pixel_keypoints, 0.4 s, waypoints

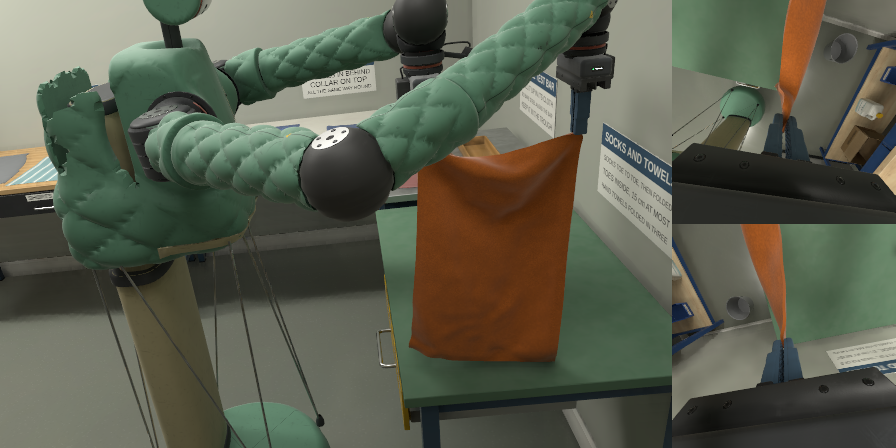R 411 -166 980, 11 90 43, -1 -43 90, 3. L 155 -139 992, 12 90 42, 1 43 -90, 6. Base. Camera 1617, -11 -90 -43

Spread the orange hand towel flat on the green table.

R745245500744357498736349502 L585273500590382498588373502 B500500500
